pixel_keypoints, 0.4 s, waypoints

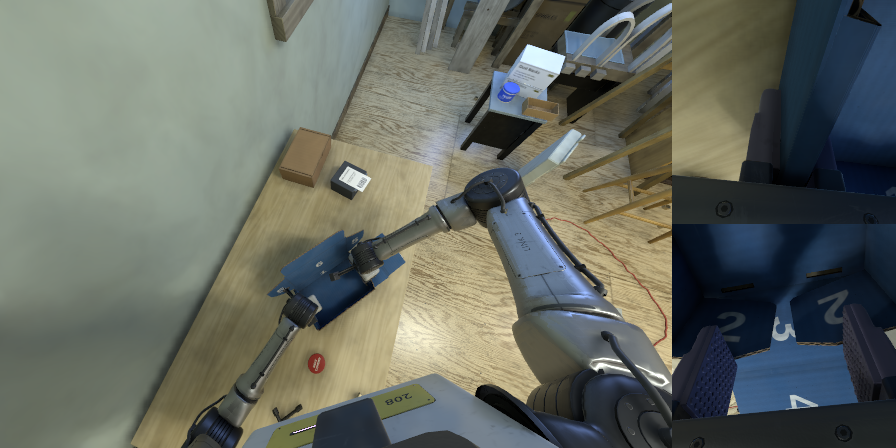R 87 156 782, 1 36 93, -56 -77 30, 71. L -97 302 782, 0 37 93, 83 -52 21, 9. Base. Camera 876, 0 -36 -93

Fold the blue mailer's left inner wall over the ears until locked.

R528555505533583502515548506 L468628520474626516470630519 B500500500
